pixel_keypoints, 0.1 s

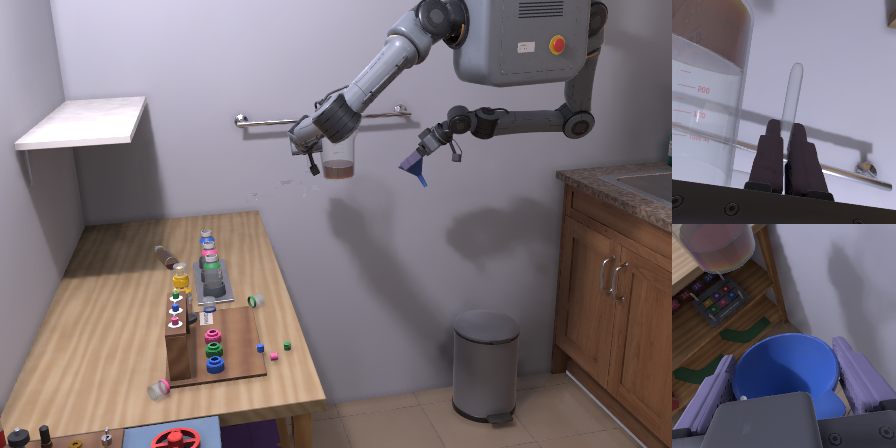R 237 -199 2183, -66 56 50, 40 -30 86, 88. L -92 -237 2189, -1 5 100, -99 13 -2, 9. Base. Camera 717, -3 -95 -31

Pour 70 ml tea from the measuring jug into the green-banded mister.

R600370500568410502577400498 L469379500467388500473387500 B500500500
